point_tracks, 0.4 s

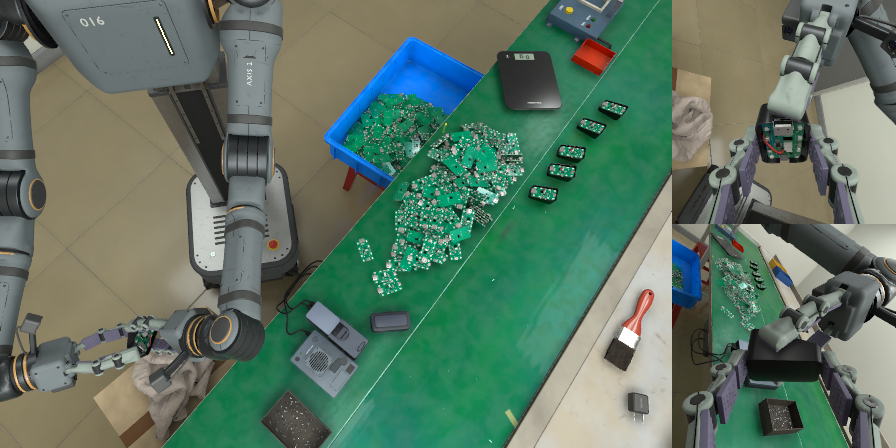R -362 208 801, 93 -23 28, 35 36 -86, 66. L -339 198 808, -83 13 54, -43 -76 -49, 41. Camera 1135, 1 -38 -93
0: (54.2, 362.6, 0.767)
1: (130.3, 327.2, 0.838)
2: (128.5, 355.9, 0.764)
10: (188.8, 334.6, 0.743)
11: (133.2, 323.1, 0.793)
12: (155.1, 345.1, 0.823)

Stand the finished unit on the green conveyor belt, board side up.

0: (53.8, 362.2, 0.767)
1: (130.2, 324.2, 0.845)
2: (128.0, 358.7, 0.756)
10: (189.0, 334.6, 0.743)
11: (134.9, 324.7, 0.795)
12: (153.7, 343.7, 0.820)
